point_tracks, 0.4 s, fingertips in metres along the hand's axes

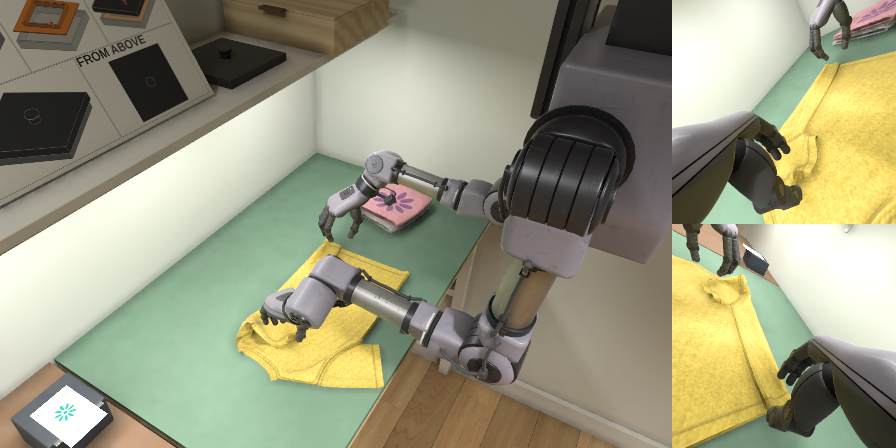R 12 29 1401, -9 80 60, -97 7 -24, 40, tips 15 20 124, 23 74 125, 5 74 125, -13 74 122, -34 75 110. L -93 221 1151, -5 75 67, 49 60 -64, 44, tips 15 -17 125, 23 -76 126, 5 -77 126, -13 -77 122, -34 -77 109. Base. Camera 938, 1 -79 -61
0: (344.0, 196.1, 1.330)
1: (350.5, 233.1, 1.409)
2: (328.6, 234.9, 1.394)
3 thumb: (0.015, 0.020, 0.124)
4 index: (0.023, 0.074, 0.125)
5 middle: (0.005, 0.074, 0.125)
6 ring: (-0.013, 0.074, 0.122)
7 little: (-0.034, 0.075, 0.110)
10: (291.5, 288.6, 1.071)
11: (298.7, 336.5, 1.130)
12: (285.6, 315.0, 1.171)
13 thumb: (0.015, -0.017, 0.125)
14 index: (0.023, -0.076, 0.126)
15 middle: (0.005, -0.077, 0.126)
16 ring: (-0.013, -0.077, 0.122)
17 little: (-0.034, -0.077, 0.109)
base: (0.000, 0.000, 0.000)

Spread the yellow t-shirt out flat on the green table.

0: (344.8, 192.2, 1.324)
1: (350.4, 229.9, 1.402)
2: (328.3, 231.3, 1.387)
3 thumb: (0.015, 0.019, 0.124)
6 ring: (-0.014, 0.074, 0.122)
10: (291.6, 285.8, 1.063)
11: (298.5, 333.5, 1.125)
12: (285.2, 311.5, 1.165)
15 middle: (0.005, -0.076, 0.125)
16 ring: (-0.014, -0.077, 0.122)
